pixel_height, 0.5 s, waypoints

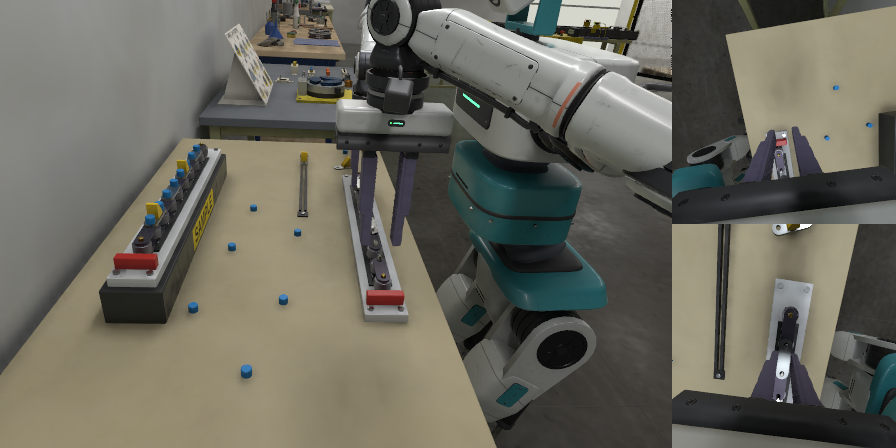R 82 422 1033, 0 100 0, 100 0 4, 21. L 73 292 538, 0 100 0, -100 0 -5, 29. Base. Camera 479, 2 46 89, 100 -5 0

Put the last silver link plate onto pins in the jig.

R360182051500499501510 L380232188500499500500 B500500500
